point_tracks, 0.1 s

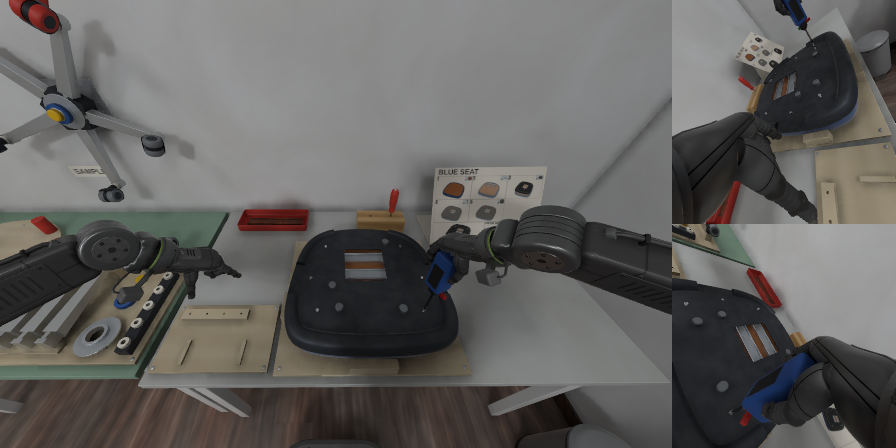R 225 97 475, 0 74 67, -45 -60 66, 37, tips 14 12 104, 18 62 105, 3 62 105, -10 61 102, -23 57 92. L -267 134 499, 0 74 67, -85 36 -40, 60, tips 13 10 103, 13 -88 104, 5 -37 63, -9 -34 56, -18 -33 50. Base. Head 0 42. Camera 1443, 0 -74 -67
0: (462.5, 227.4, 0.395)
1: (451.7, 278.9, 0.456)
2: (431.2, 259.4, 0.493)
3: (0.014, 0.012, 0.104)
4: (0.018, 0.062, 0.105)
5: (0.003, 0.062, 0.105)
6: (-0.010, 0.061, 0.102)
7: (-0.023, 0.057, 0.092)
10: (191.9, 247.1, 0.418)
11: (195.4, 291.9, 0.483)
12: (233.5, 275.2, 0.514)
13: (0.013, 0.010, 0.103)
14: (0.013, -0.088, 0.104)
15: (0.005, -0.037, 0.063)
16: (-0.009, -0.034, 0.056)
17: (-0.018, -0.033, 0.050)
base: (0.000, 0.000, 0.000)
head: (-0.001, 0.732)

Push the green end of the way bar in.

0: (462.4, 228.8, 0.396)
1: (448.8, 277.2, 0.462)
2: (433.8, 262.8, 0.490)
3: (0.013, 0.036, 0.098)
4: (0.017, 0.049, 0.102)
5: (0.003, 0.055, 0.103)
6: (-0.010, 0.058, 0.101)
10: (192.0, 247.1, 0.418)
11: (195.3, 292.0, 0.482)
12: (233.6, 275.2, 0.514)
14: (0.013, -0.089, 0.104)
15: (0.006, -0.037, 0.063)
